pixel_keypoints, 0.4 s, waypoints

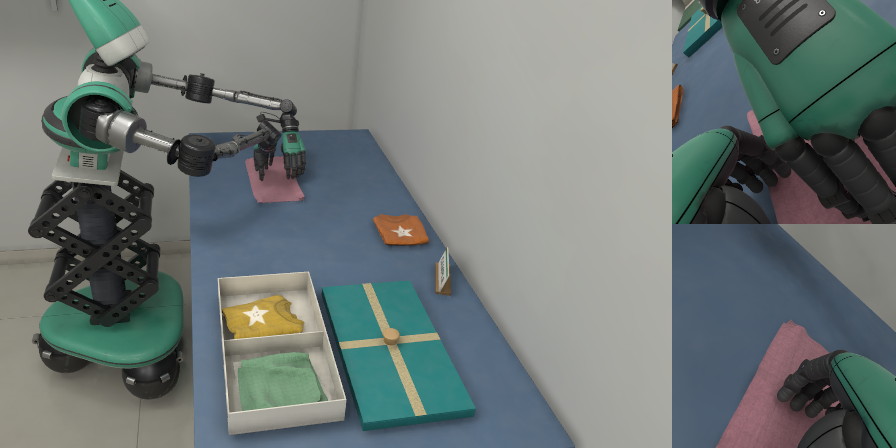R -268 -183 2104, -7 85 52, -24 -52 82, 58, tips 15 10 124, 21 83 125, 4 83 126, -13 84 122, -28 86 109. L -171 -190 2132, -7 86 51, -25 -51 82, 58, tips 15 -10 124, 21 -83 125, 4 -84 125, -12 -84 122, -28 -86 109. Base. Camera 990, 7 -85 -52

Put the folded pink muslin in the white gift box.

R424380504425433506423420502t500500500i500501500m500501500r500500500l500500500 L453378503450415505455432501t500500500i500499500m500500500r500500500l500499500 B500500500
